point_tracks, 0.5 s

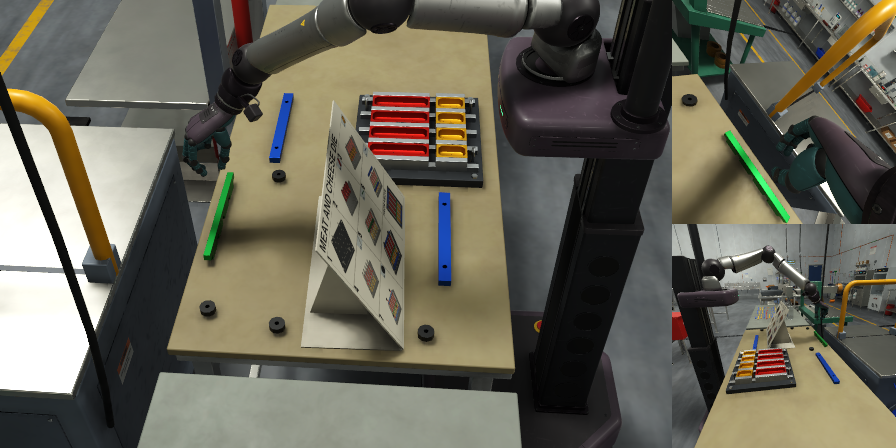R -252 -118 1617, 4 72 70, -95 24 -19, 23, tips 15 28 125, 23 66 125, 7 66 125, -10 40 66, -21 39 59. Base. Camera 2058, -3 -72 -70
0: (201.6, 117.0, 1.534)
1: (221.2, 162.6, 1.621)
2: (200.2, 167.3, 1.613)
3: (0.015, 0.028, 0.125)
4: (0.023, 0.066, 0.125)
5: (0.007, 0.066, 0.125)
6: (-0.010, 0.040, 0.066)
7: (-0.021, 0.039, 0.059)
base: (0.000, 0.000, 0.000)

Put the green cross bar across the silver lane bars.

0: (205.9, 154.1, 1.614)
1: (224.5, 198.1, 1.696)
2: (204.5, 197.8, 1.699)
3: (0.015, 0.027, 0.124)
5: (0.006, 0.065, 0.125)
7: (-0.021, 0.040, 0.059)
